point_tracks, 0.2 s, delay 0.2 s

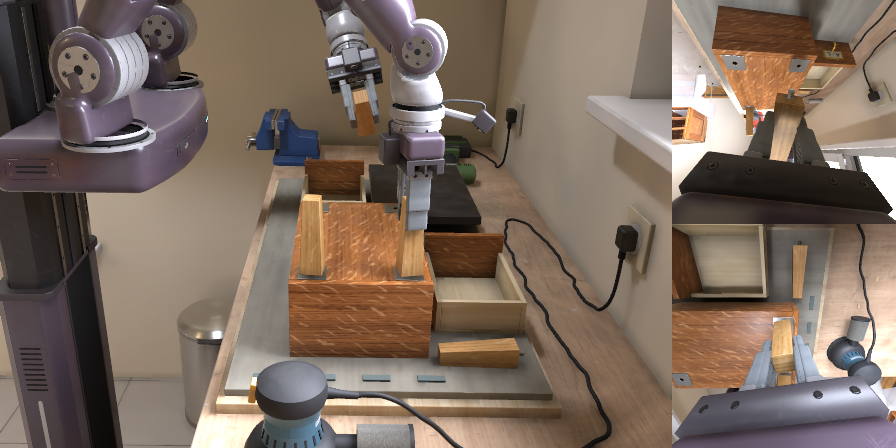R 103 -11 923, 0 93 38, 18 37 -91, 28. L 49 -188 1183, 17 91 -38, 98 -20 -6, 29. Base. Camera 589, 1 -92 -39
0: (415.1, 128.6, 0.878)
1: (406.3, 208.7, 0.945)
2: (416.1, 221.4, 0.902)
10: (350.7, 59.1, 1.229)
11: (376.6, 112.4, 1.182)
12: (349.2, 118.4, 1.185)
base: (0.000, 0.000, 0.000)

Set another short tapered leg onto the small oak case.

0: (415.1, 131.4, 0.881)
1: (409.1, 209.1, 0.956)
2: (413.0, 226.6, 0.895)
10: (349.7, 57.7, 1.228)
11: (367.3, 112.0, 1.179)
12: (355.9, 114.8, 1.181)
